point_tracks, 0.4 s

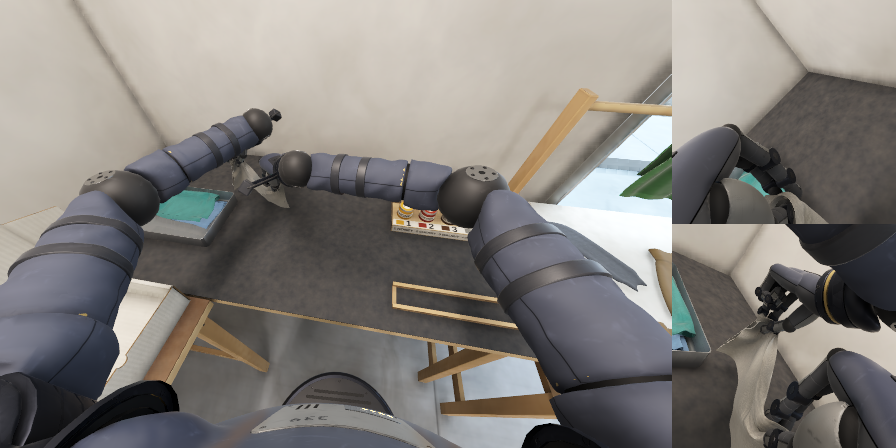R -182 -113 642, -19 39 90, -53 -82 24, 0, tips 16 36 125, 24 51 126, 8 50 126, -10 43 56, -22 42 51. L -320 -199 719, -23 53 81, 86 50 -8, 0, tips 14 -41 122, 23 -53 124, 6 -55 123, -10 -43 56, -22 -42 51. Base. Head 5 50. Camera 1437, 0 -64 -77
0: (268.2, 156.3, 0.534)
1: (273.1, 186.4, 0.640)
2: (269.9, 181.0, 0.645)
3: (0.016, 0.036, 0.125)
4: (0.024, 0.051, 0.126)
5: (0.008, 0.050, 0.126)
6: (-0.010, 0.043, 0.056)
7: (-0.022, 0.042, 0.051)
10: (229.8, 128.4, 0.622)
11: (237.9, 162.7, 0.718)
12: (232.7, 159.7, 0.720)
13: (0.014, -0.041, 0.122)
14: (0.023, -0.053, 0.124)
15: (0.006, -0.055, 0.123)
16: (-0.010, -0.043, 0.056)
17: (-0.022, -0.042, 0.051)
base: (0.000, 0.000, 0.000)
head: (0.086, 0.871)

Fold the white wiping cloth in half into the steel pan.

0: (268.6, 156.6, 0.533)
1: (273.5, 186.7, 0.639)
2: (270.2, 181.3, 0.644)
3: (0.017, 0.059, 0.116)
4: (0.020, 0.037, 0.121)
5: (0.005, 0.040, 0.120)
7: (-0.021, 0.042, 0.051)
10: (229.7, 128.4, 0.622)
11: (237.8, 162.6, 0.719)
12: (232.7, 159.6, 0.720)
13: (0.017, -0.053, 0.117)
14: (0.022, -0.048, 0.122)
15: (0.006, -0.049, 0.121)
base: (0.004, 0.000, 0.018)
head: (0.088, 0.872)
